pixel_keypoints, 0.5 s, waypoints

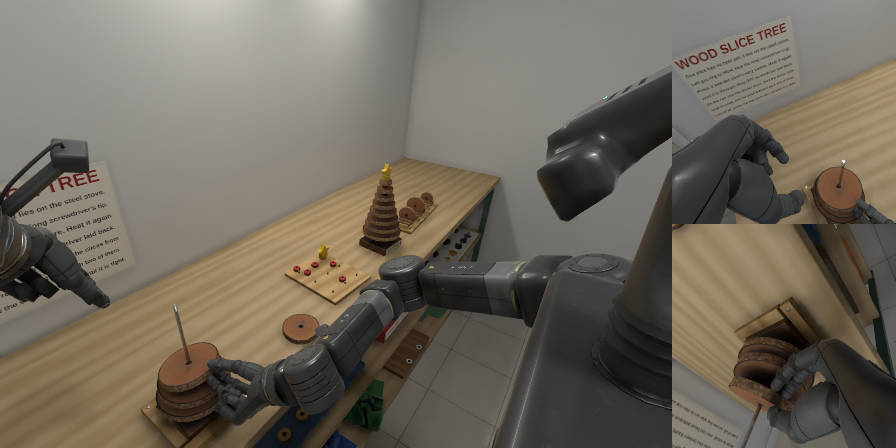R -213 261 614, -93 -22 30, -6 89 46, 15, tips 16 31 124, 24 61 125, 7 61 126, -10 43 56, -22 42 51. L -308 83 438, 26 67 69, 75 31 -58, 20, tips 15 -22 125, 15 -72 126, 6 -43 74, -10 -41 66, -21 -39 59. Base. Camera 646, 2 -89 -46

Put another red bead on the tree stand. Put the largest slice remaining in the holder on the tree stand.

R450758480389707479391732483t500499500i500502500m500503500r500498504l500499503 L170502500263608497252586503t500500500i500500500m500500500r500500500l500500500 B500500500
